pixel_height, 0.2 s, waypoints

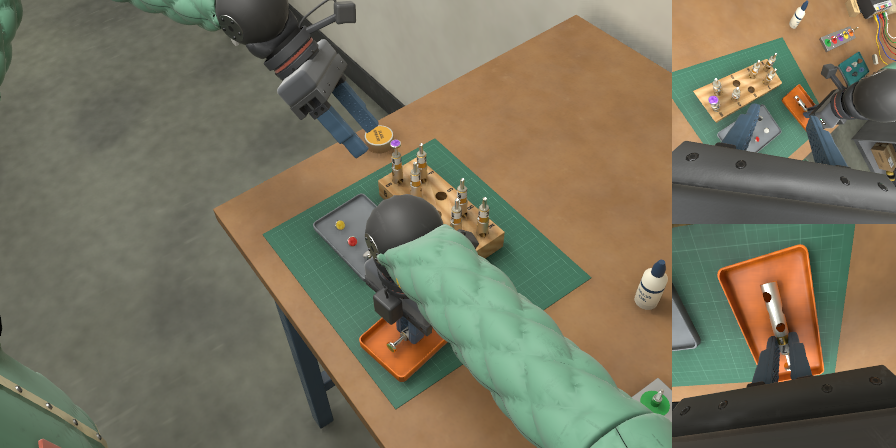R 6 845 498, 0 100 0, 66 0 -75, 13. L -39 650 677, 57 74 -35, -20 -28 -94, 60. Camera 869, -9 77 63, 99 11 0

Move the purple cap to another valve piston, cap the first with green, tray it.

R409329019500500500519 L361133219500500500500
